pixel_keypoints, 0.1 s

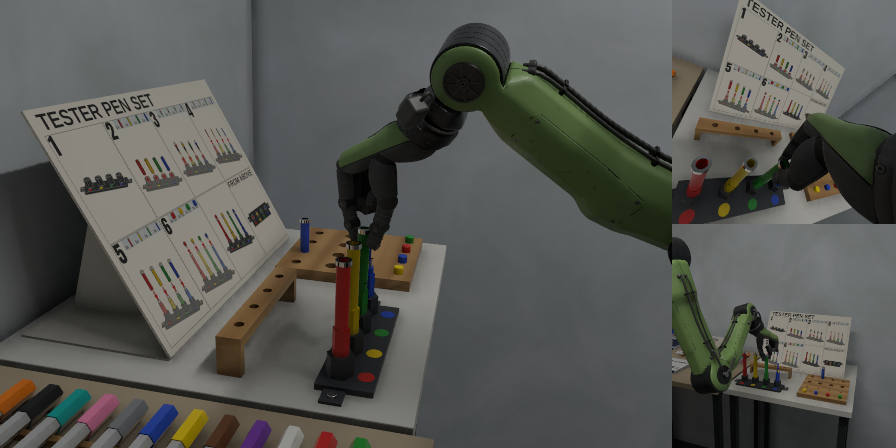R 33 11 694, -5 94 33, -71 -27 65, 4, tips 15 33 125, 15 59 127, 7 44 75, -10 41 66. Camera 1208, 3 -95 -31

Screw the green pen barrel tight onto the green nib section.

R535356500537517497518506502t501497500i499503500m500500500r500500500
